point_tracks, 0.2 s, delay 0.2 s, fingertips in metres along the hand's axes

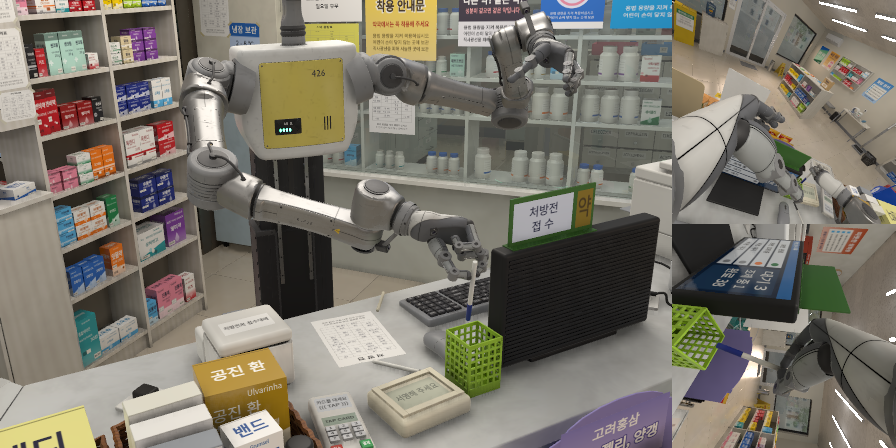R 241 91 1180, 33 74 -59, 94 -27 19, 0, tips 18 42 122, 19 60 123, 7 48 69, -11 46 62. L 426 -306 1406, -58 66 -48, -76 -23 61, 104, tips 9 10 133, 25 -112 135, 7 -113 135, -11 -113 131. Camera 732, -4 -94 -34
0: (442.5, 224.4, 1.251)
1: (466.6, 276.3, 1.178)
2: (476.9, 273.1, 1.182)
3 thumb: (0.018, 0.042, 0.122)
4 index: (0.019, 0.060, 0.123)
5 middle: (0.007, 0.048, 0.069)
6 ring: (-0.011, 0.046, 0.062)
10: (562.6, 46.6, 1.463)
11: (511.3, 74.2, 1.443)
12: (567.0, 80.1, 1.368)
13 thumb: (0.009, 0.010, 0.133)
14 index: (0.025, -0.112, 0.135)
15 middle: (0.007, -0.113, 0.135)
16 ring: (-0.011, -0.113, 0.131)

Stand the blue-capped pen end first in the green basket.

0: (442.0, 237.5, 1.253)
1: (469.8, 287.2, 1.176)
2: (479.9, 283.3, 1.181)
3 thumb: (0.019, 0.047, 0.120)
4 index: (0.020, 0.057, 0.121)
10: (562.7, 46.6, 1.463)
11: (511.5, 74.2, 1.444)
12: (567.2, 80.0, 1.368)
